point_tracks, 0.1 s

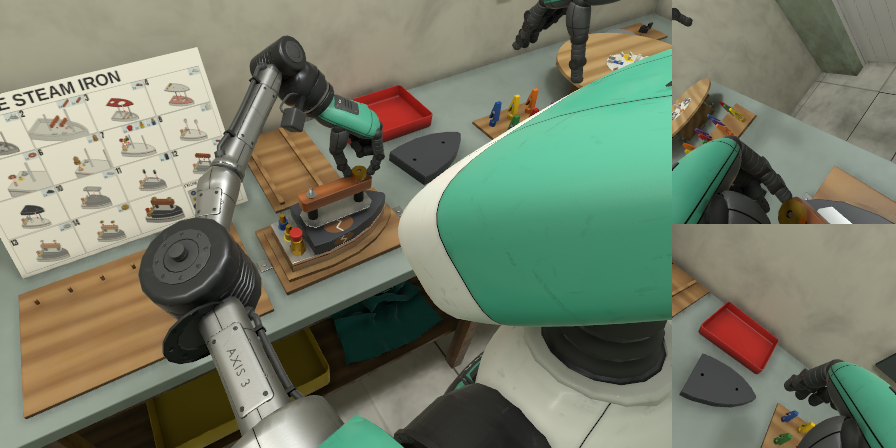R 325 -256 691, 2 66 75, -45 -66 60, 96, tips 15 -12 123, 21 106 124, 4 106 125, -13 107 122, -28 104 102. L 39 -93 756, 8 66 75, -100 9 2, 12, tips 15 -28 125, 16 -66 126, 7 -43 74, -10 -40 66, -21 -39 59. Base. Camera 655, -2 -67 -75
0: (576.6, -28.0, 0.602)
1: (576.0, 73.8, 0.657)
2: (520.4, 40.7, 0.726)
3: (0.015, -0.012, 0.123)
4: (0.021, 0.106, 0.124)
5: (0.004, 0.106, 0.125)
6: (-0.013, 0.107, 0.122)
7: (-0.028, 0.104, 0.102)
10: (355.1, 106.9, 0.666)
11: (349.0, 168.8, 0.756)
12: (367.8, 167.0, 0.756)
13: (0.015, -0.028, 0.125)
14: (0.016, -0.066, 0.126)
15: (0.007, -0.043, 0.074)
16: (-0.010, -0.040, 0.066)
17: (-0.021, -0.039, 0.059)
base: (0.000, 0.000, 0.000)

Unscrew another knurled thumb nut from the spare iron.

0: (576.6, -28.1, 0.601)
1: (576.0, 73.8, 0.656)
2: (520.4, 40.6, 0.726)
10: (355.2, 107.6, 0.666)
11: (352.6, 168.9, 0.756)
12: (364.5, 167.8, 0.756)
13: (0.016, -0.045, 0.119)
14: (0.018, -0.049, 0.120)
15: (0.007, -0.043, 0.071)
16: (-0.010, -0.040, 0.063)
17: (-0.020, -0.039, 0.056)
